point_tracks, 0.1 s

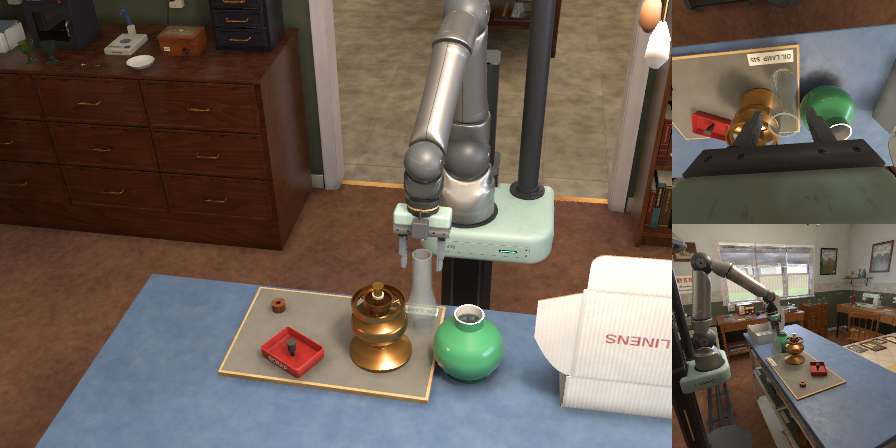R 175 78 1597, 3 89 46, 97 9 -23, 62. Camera 1184, -7 -82 -58
0: (421.9, 208.8, 1.542)
1: (400.8, 259.4, 1.607)
2: (440.7, 263.3, 1.588)

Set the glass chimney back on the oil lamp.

0: (422.3, 210.0, 1.544)
1: (401.1, 260.5, 1.609)
2: (441.0, 264.4, 1.590)
